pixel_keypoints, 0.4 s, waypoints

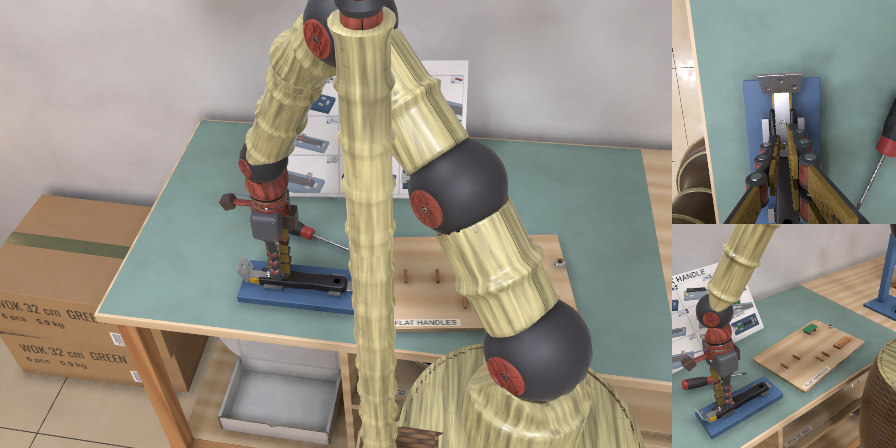R -113 87 1384, 3 71 70, 19 -70 69, 8. Camera 1080, -6 -71 -70

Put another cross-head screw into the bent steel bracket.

R436500500439575498444553503
